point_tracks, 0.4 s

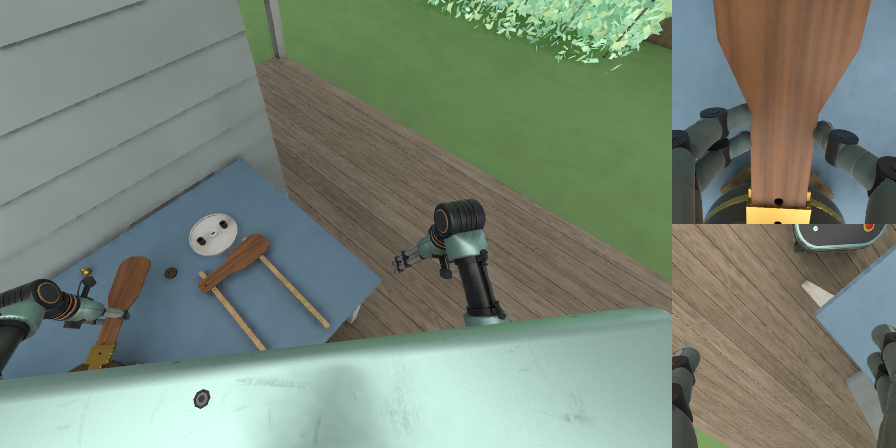R 237 106 714, 0 50 86, -99 9 -5, 126, tips 0 -75 146, 12 74 147, -12 74 147. L -630 264 748, -1 46 89, 100 -2 2, 43, tips 0 30 145, 12 -30 146, -12 -30 146. Base. Camera 917, 0 -50 -87
0: (437.6, 242.9, 0.610)
1: (448.9, 259.7, 0.717)
2: (396.1, 265.0, 0.710)
3: (0.000, -0.075, 0.146)
4: (0.012, 0.074, 0.147)
5: (-0.012, 0.074, 0.147)
10: (76.7, 308.8, 0.641)
11: (124.3, 315.7, 0.749)
12: (101.8, 316.4, 0.747)
13: (0.000, 0.030, 0.145)
14: (0.012, -0.030, 0.146)
15: (-0.012, -0.030, 0.146)
base: (0.000, 0.000, 0.000)

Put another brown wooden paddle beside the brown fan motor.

0: (437.6, 242.9, 0.610)
1: (448.9, 259.7, 0.717)
2: (396.2, 265.0, 0.710)
10: (74.6, 313.3, 0.636)
11: (120.3, 319.6, 0.743)
12: (103.0, 320.1, 0.742)
13: (0.000, 0.005, 0.136)
14: (0.012, -0.009, 0.140)
15: (-0.012, -0.008, 0.139)
